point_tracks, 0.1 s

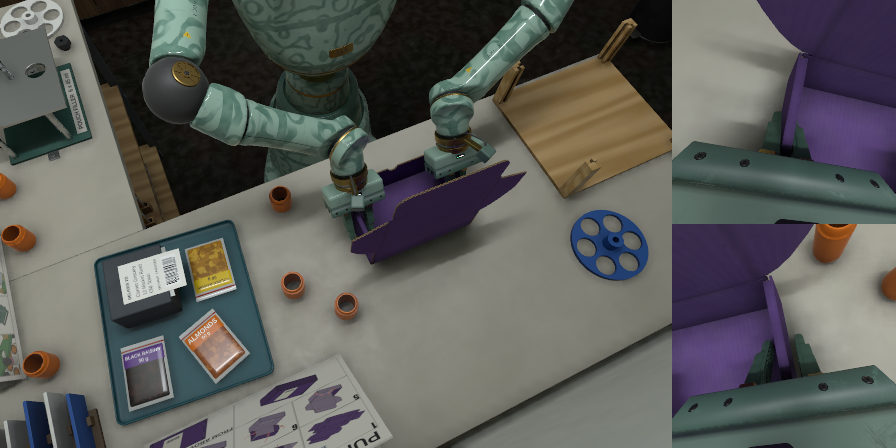R 51 14 951, 19 76 62, -92 36 -16, 30. L 256 -63 990, 20 77 60, -92 36 -16, 9. Camera 907, 1 -40 -92
0: (350.2, 182.0, 0.876)
1: (371.0, 225.4, 0.955)
2: (348.8, 234.2, 0.947)
10: (452.5, 144.2, 0.918)
11: (449.3, 195.9, 0.987)
12: (461.3, 191.1, 0.992)

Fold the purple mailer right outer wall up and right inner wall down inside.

0: (350.4, 182.5, 0.877)
1: (371.2, 225.8, 0.956)
2: (348.9, 234.7, 0.947)
10: (451.6, 146.4, 0.925)
11: (448.9, 197.1, 0.996)
12: (459.9, 192.7, 1.000)
